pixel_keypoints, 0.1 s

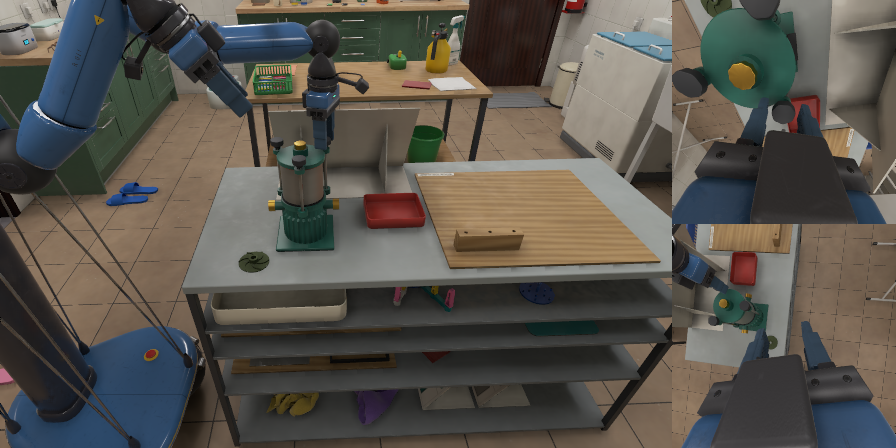R -158 -202 667, 55 56 62, 30 56 -77, 49. L -28 -203 984, 0 80 60, 31 -57 76, 43. Base. Camera 682, -1 -80 -59

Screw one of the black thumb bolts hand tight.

R345222500 L486298500489369485486375516 B500500500
